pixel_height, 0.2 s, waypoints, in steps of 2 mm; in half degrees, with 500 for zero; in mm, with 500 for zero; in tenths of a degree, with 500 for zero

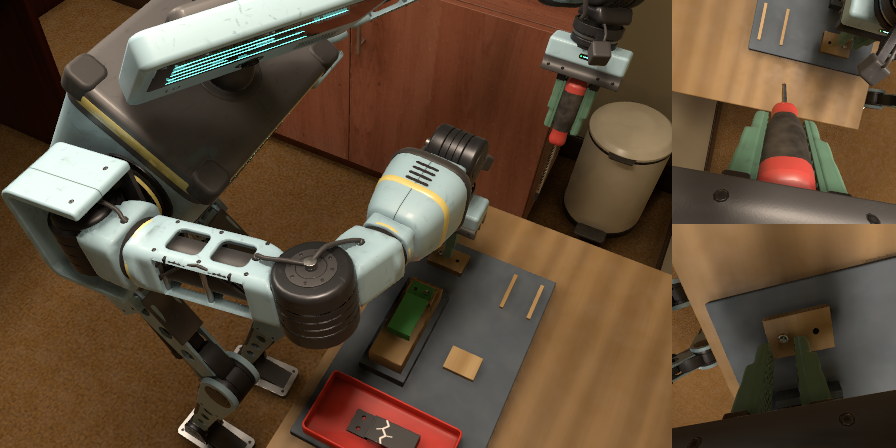R 164 921 713, 0 100 1, 88 0 -48, 20. L 335 734 801, -17 94 -30, -88 -1 48, 29. Base. Camera 1821, 0 77 64, 100 0 0

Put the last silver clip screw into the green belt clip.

R441246445500500499500 L562121544500500500471 B500500500
